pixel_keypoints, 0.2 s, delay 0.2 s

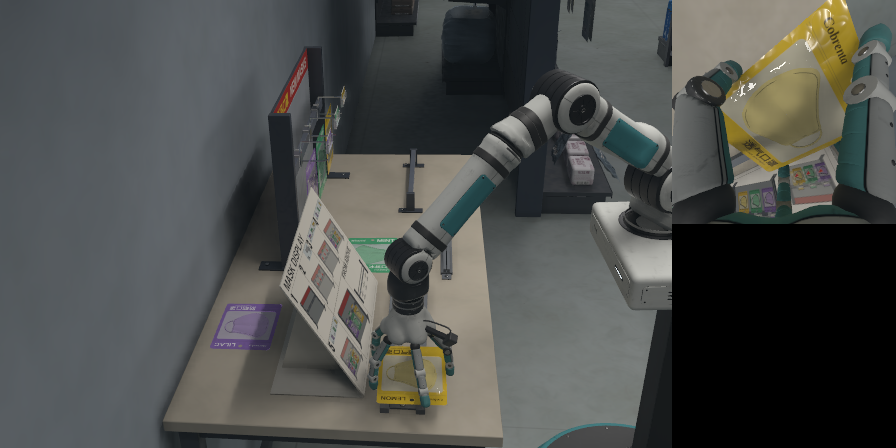R 143 286 1540, 4 87 49, -99 -1 10, 144, tips 0 -82 147, 107 -35 134, 46 64 147, -47 64 147, -108 -35 133. Base. Camera 1057, -5 -88 -48

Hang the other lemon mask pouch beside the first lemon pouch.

R570620490609696491533693490t500502501i502499498m499497500r501498500l500500500 B500500500
